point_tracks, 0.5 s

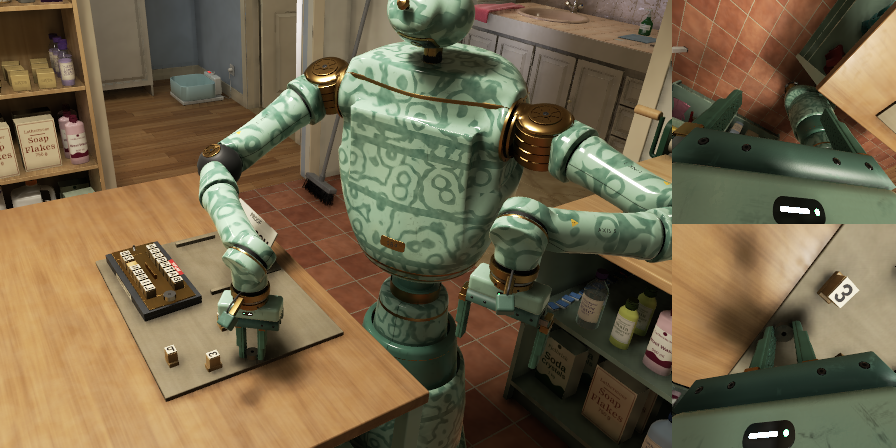R -158 240 1145, -4 87 49, -99 -10 9, 25. L 253 188 953, -4 87 49, -83 -31 47, 110. Base. Camera 799, 4 -87 -49
0: (249.7, 298.6, 1.087)
1: (262.9, 351.4, 1.144)
2: (239.8, 348.7, 1.147)
10: (509.9, 279.4, 0.895)
11: (457.8, 326.4, 0.984)
12: (536.4, 359.4, 0.923)
base: (0.000, 0.000, 0.000)

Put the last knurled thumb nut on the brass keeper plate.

0: (240.7, 267.9, 1.075)
1: (251.5, 321.5, 1.135)
2: (234.3, 321.3, 1.133)
10: (509.9, 279.3, 0.895)
11: (457.7, 326.3, 0.984)
12: (536.3, 359.3, 0.923)
